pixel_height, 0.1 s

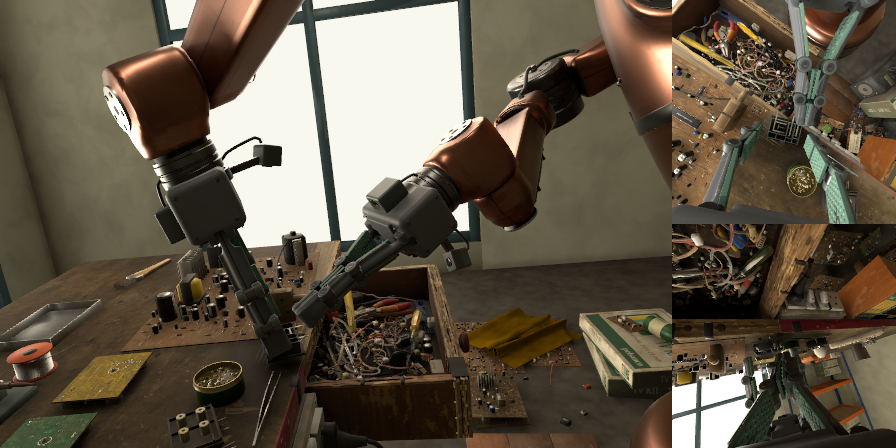R -52 221 501, -79 50 -36, 41 1 -91, 0. L -104 233 506, 27 96 7, 24 0 -97, 74. Camera 279, -3 25 97, 99 12 0

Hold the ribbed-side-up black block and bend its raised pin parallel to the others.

R308310055500500500500 L270324040500500500500
